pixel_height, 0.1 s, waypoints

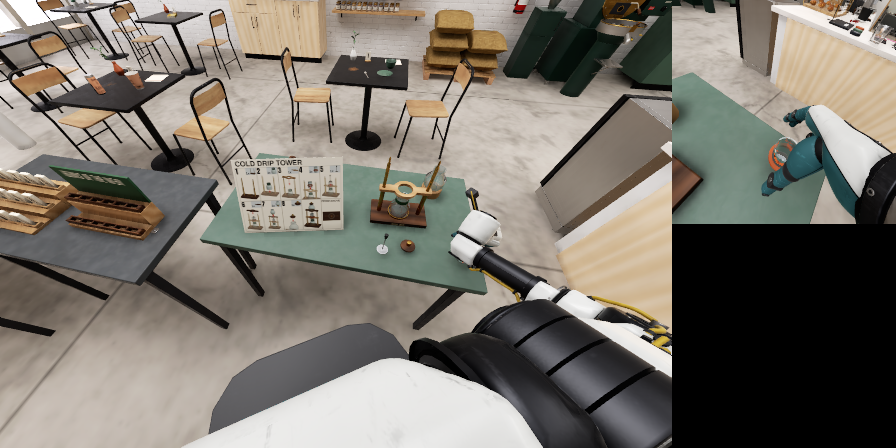R 466 634 444, -2 92 40, 100 0 6, 96, tips 15 -12 123, 23 106 124, 7 106 126, -10 40 66, -21 39 59. Base. Camera 781, 0 79 61, 100 0 0

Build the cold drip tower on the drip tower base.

R478239135503510500500t500500500i500500500m500501500r500500498l500500499 B499500500
